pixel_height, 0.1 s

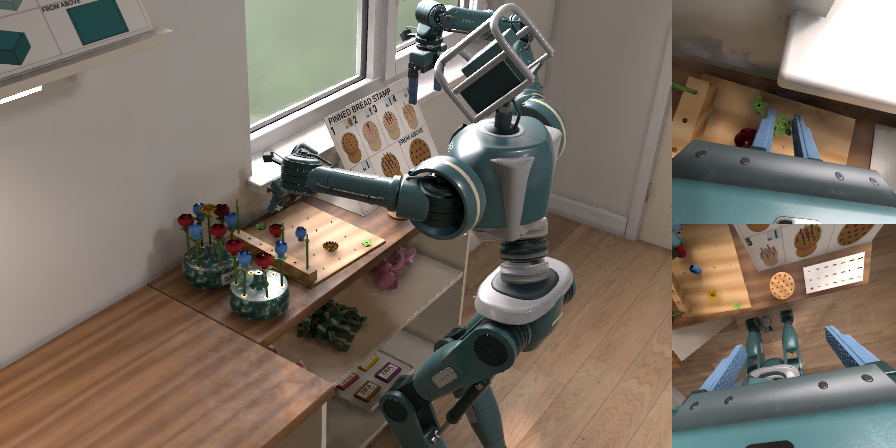R 243 838 2075, 0 100 0, 61 0 79, 110. L -151 1155 2030, -39 86 32, 61 -1 79, 24. Base. Camera 1229, 1 51 86, 100 -1 0

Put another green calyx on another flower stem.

R424092390 L269200108500500500476 B500500500
